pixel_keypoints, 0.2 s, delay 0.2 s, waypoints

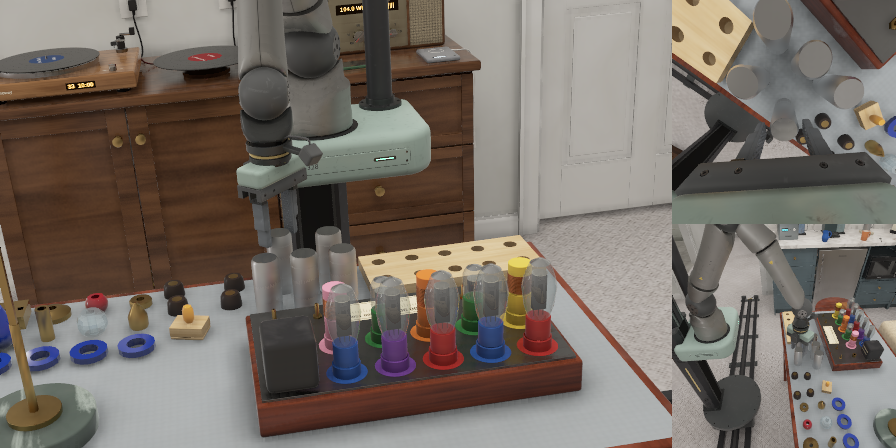R -91 12 1443, 6 92 39, -59 35 -72, 52. Base. Camera 675, -7 -92 -39

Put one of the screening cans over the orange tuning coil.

R435423506457516506429542506 B500501500
